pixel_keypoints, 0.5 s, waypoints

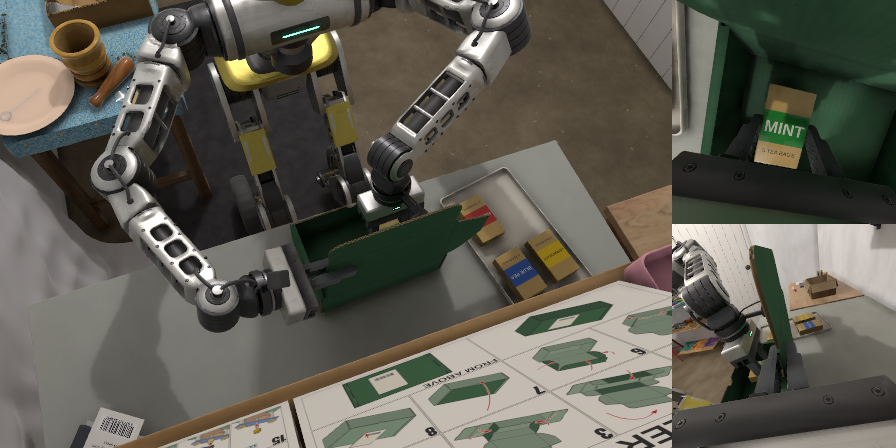R 16 67 884, 90 -25 36, 39 83 -39, 8. L 105 19 1069, 8 60 79, -93 33 -17, 54. Base. Camera 1821, 1 -43 -90

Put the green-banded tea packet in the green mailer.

R439594501507552500512572502 L552461520533531517572509518 B500500500
